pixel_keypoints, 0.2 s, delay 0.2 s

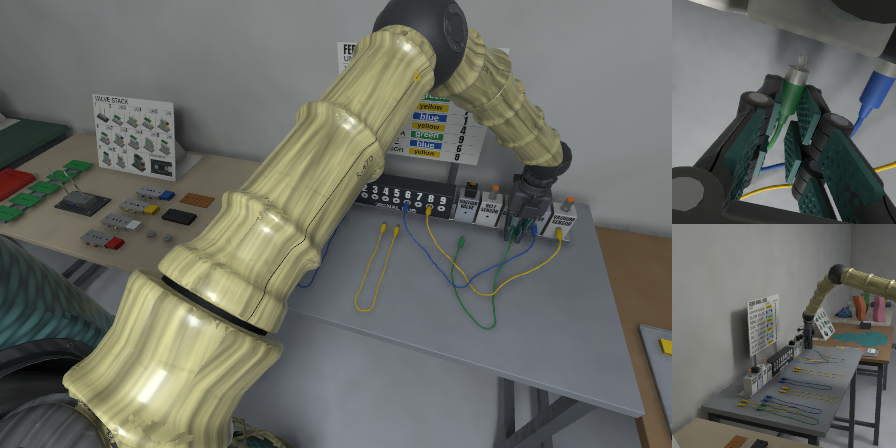R 477 20 871, 6 71 71, 94 21 -29, 13. Base. Camera 722, -7 -71 -70

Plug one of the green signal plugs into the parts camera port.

R690455509670505506678507510 B500500500
